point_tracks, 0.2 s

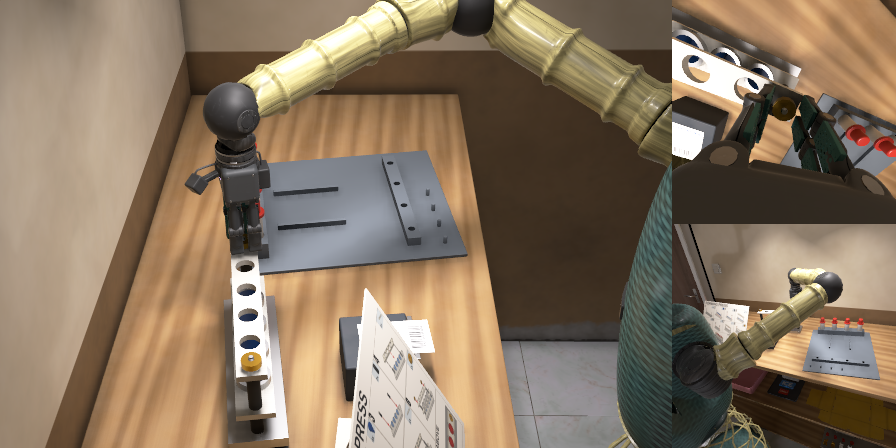R -153 18 1536, 2 81 59, -24 -57 79, 35. Base. Camera 1088, -2 -81 -59
0: (236.8, 172.4, 1.466)
1: (245.1, 243.3, 1.515)
2: (239.9, 224.2, 1.558)
base: (0.000, 0.000, 0.000)

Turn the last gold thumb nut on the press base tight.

0: (237.1, 172.1, 1.467)
1: (243.6, 236.9, 1.529)
2: (242.0, 229.9, 1.545)
